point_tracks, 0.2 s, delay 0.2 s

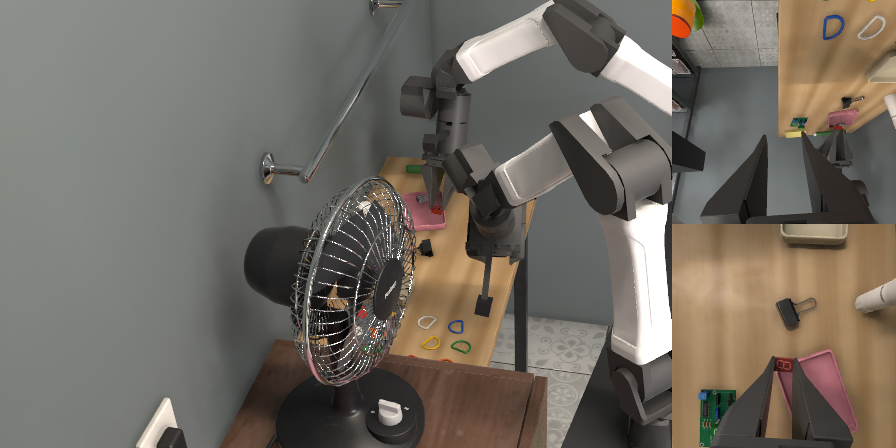R 181 -36 1936, -6 96 27, -90 -17 41, 18. L 250 55 1671, 21 18 96, -97 -3 22, 34. Camera 1906, -10 -81 -57
0: (442.1, 136.7, 1.903)
1: (446.5, 204.5, 1.928)
2: (426.4, 201.0, 1.944)
10: (491.8, 246.0, 1.556)
11: (479.8, 258.0, 1.677)
12: (515.1, 259.4, 1.665)

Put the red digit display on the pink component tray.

0: (431.4, 130.5, 1.948)
1: (432.9, 196.9, 1.973)
2: (415.1, 192.7, 1.991)
10: (491.8, 245.9, 1.556)
11: (479.8, 257.8, 1.677)
12: (515.1, 259.3, 1.665)
